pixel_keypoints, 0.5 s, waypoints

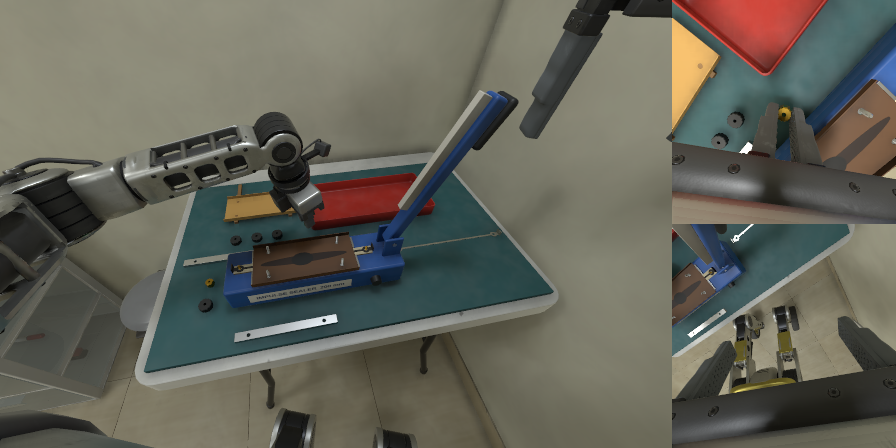R 232 -83 212, 0 68 73, 99 12 -11, 110. L -64 -11 548, 10 54 83, 60 63 -49, 14. Base. Head 9 47. Camera 495, 0 -68 -73

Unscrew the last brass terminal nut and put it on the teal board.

R907084500 L444467616461517603456509589 B500500500 E499499
